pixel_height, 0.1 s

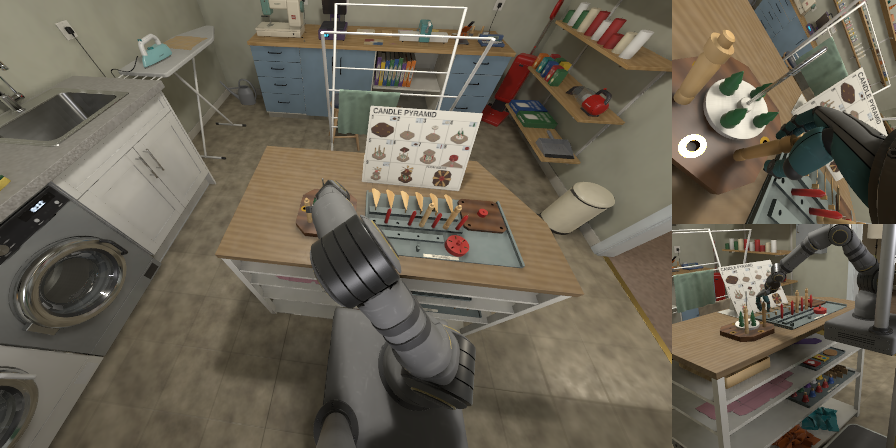R 24 598 488, 18 98 1, 12 -3 99, 32, tips 13 17 105, 20 61 105, 5 62 106. Base. Camera 709, 0 81 58, 100 0 0

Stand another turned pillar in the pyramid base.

R355203129499508499501t500500500m500500500
